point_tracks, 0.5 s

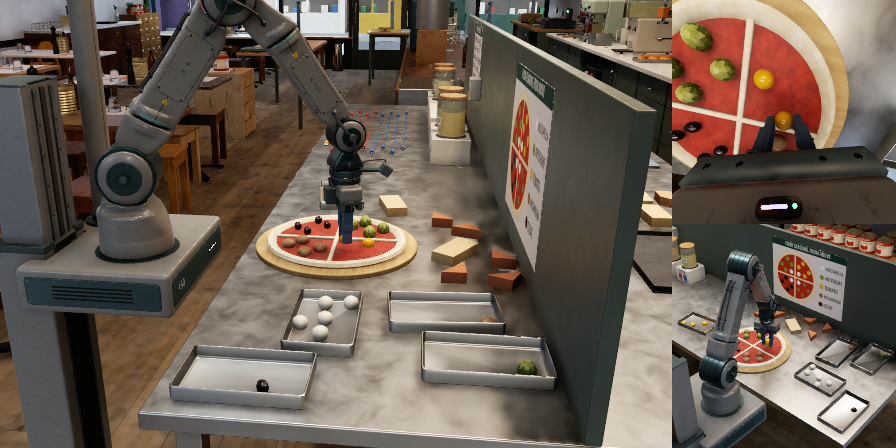R 20 24 1440, 0 94 34, 22 33 -92, 26. Base. Camera 564, 0 -94 -34
0: (344.5, 181.0, 1.399)
1: (341.9, 230.5, 1.461)
2: (346.8, 237.9, 1.419)
base: (0.000, 0.000, 0.000)

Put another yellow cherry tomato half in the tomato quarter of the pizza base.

0: (344.5, 191.5, 1.404)
1: (342.1, 240.9, 1.464)
2: (346.5, 247.9, 1.425)
